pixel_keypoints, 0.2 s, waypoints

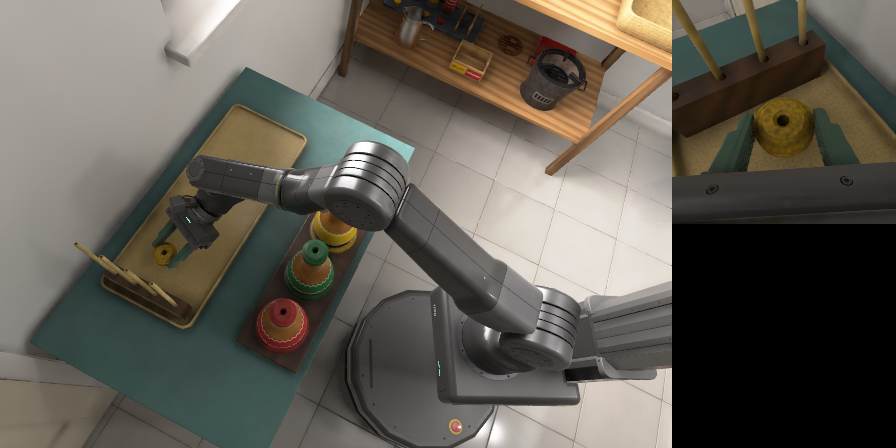R -373 63 932, -70 67 25, -64 -74 23, 51. Base. Camera 991, 13 -38 -91

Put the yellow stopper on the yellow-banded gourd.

R387476486357545489344512488 B500500500
